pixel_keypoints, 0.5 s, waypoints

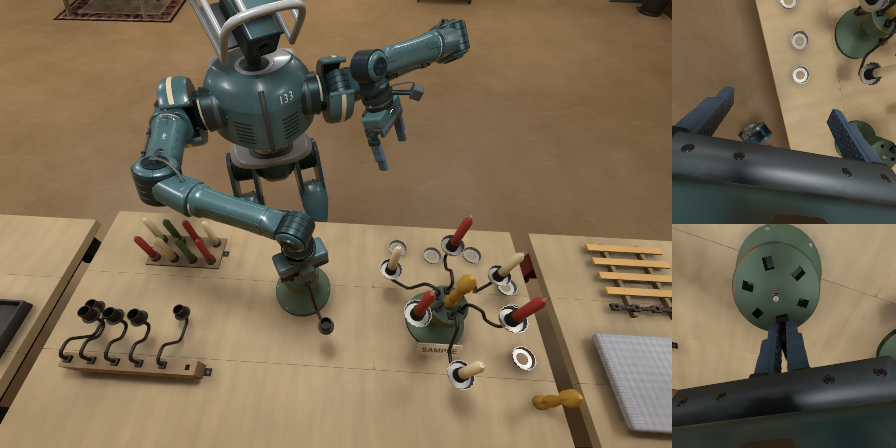R -76 130 744, 0 56 83, 89 -37 25, 8. L 142 -184 772, 35 68 64, -47 72 -51, 110. Base. Camera 846, 1 -56 -83

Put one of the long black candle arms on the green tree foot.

R463543503461585500475575505 L543323500
